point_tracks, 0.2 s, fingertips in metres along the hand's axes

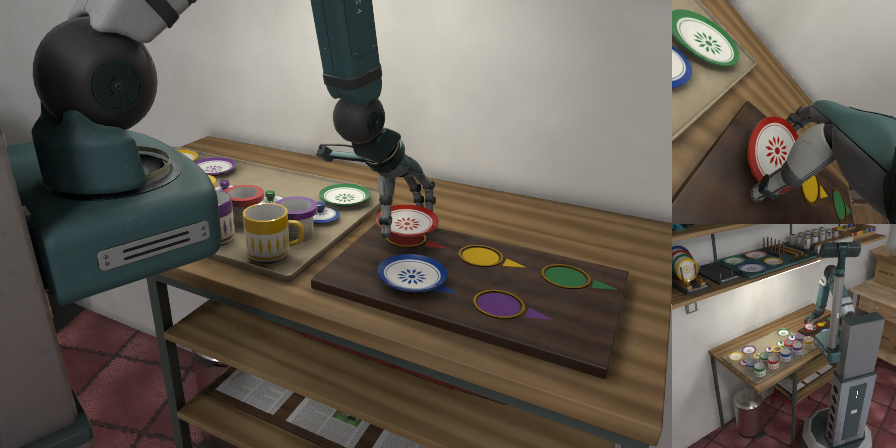R 122 -10 994, 14 92 37, 63 -37 69, 96, tips 17 -11 123, 22 106 122, 3 106 123. Base. Camera 484, 0 -90 -44
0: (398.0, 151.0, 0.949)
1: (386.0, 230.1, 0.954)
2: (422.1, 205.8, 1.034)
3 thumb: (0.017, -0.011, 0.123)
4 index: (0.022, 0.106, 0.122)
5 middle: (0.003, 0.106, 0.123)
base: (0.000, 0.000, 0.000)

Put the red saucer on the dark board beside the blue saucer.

0: (397.9, 152.8, 0.951)
1: (387.4, 230.8, 0.958)
2: (420.7, 208.1, 1.032)
3 thumb: (0.017, -0.003, 0.125)
4 index: (0.022, 0.101, 0.124)
5 middle: (0.004, 0.100, 0.124)
